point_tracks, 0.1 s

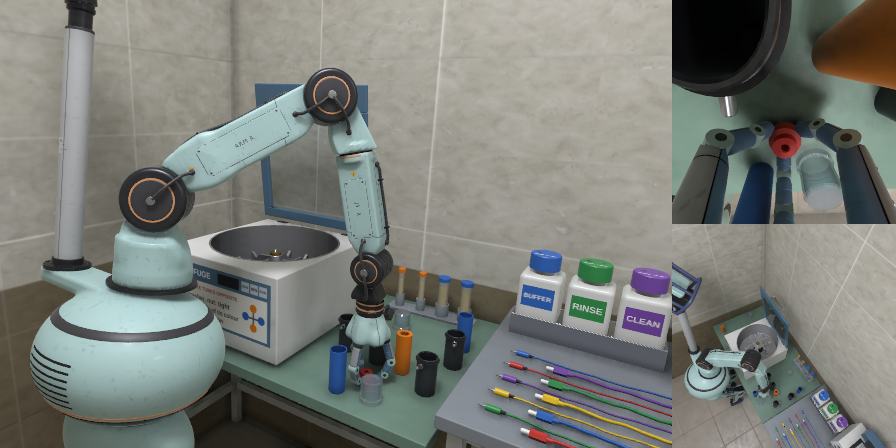R 65 331 1046, -4 97 24, 43 23 -87, 30, tips 0 -21 146, 20 12 146, -21 12 145. Base. Camera 1296, 4 -97 -24
0: (367.8, 324.2, 1.017)
1: (359.5, 369.1, 1.068)
2: (370.5, 380.7, 1.024)
3: (0.000, -0.021, 0.146)
4: (0.020, 0.012, 0.146)
5: (-0.021, 0.012, 0.145)
base: (0.000, 0.000, 0.000)

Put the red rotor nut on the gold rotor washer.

0: (367.8, 324.0, 1.017)
1: (361.1, 370.5, 1.061)
2: (368.9, 378.7, 1.030)
3: (0.000, -0.003, 0.137)
4: (-0.003, -0.001, 0.132)
5: (0.001, 0.000, 0.133)
